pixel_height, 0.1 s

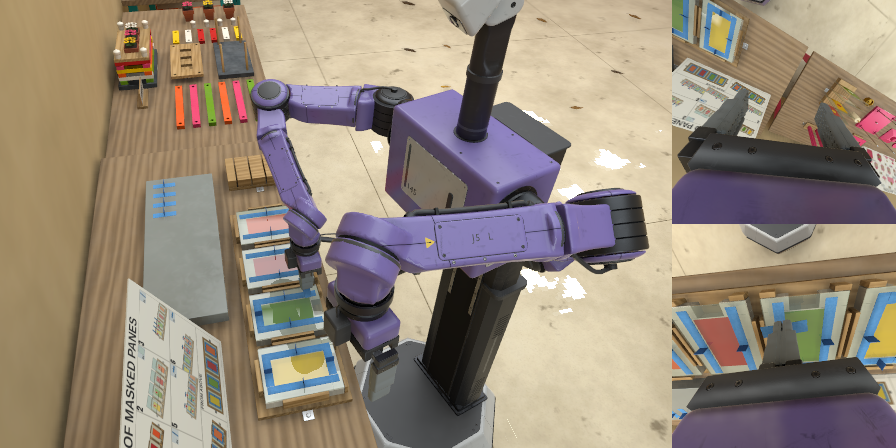R -48 997 869, 0 100 1, 32 1 -95, 0. L 44 630 415, 0 100 0, 50 0 -87, 94. Base. Camera 1054, 2 68 73, 100 -2 0

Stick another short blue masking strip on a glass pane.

R314295040499510499500 L357358423 B500500500
